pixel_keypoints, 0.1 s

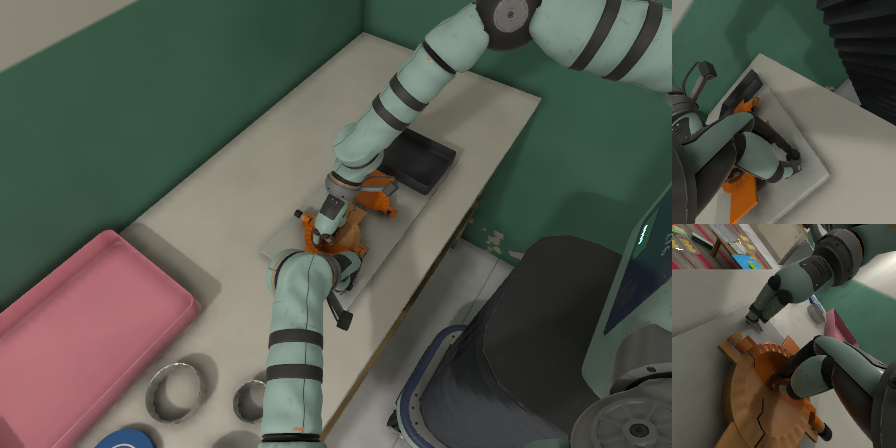R -13 34 753, -3 53 85, -59 67 -44, 0, tips 11 35 104, 18 38 104, 3 41 104. L 22 113 704, 4 56 83, -58 69 -44, 7, tips 13 -25 104, 13 -52 106, 5 -38 52. Base. Camera 678, -3 -54 -84

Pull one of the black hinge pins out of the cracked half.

R494480518497522517489535514t503512496i499497498m500499499 L509541502504597500514577504t500506500i500494500m500500501 B500500500
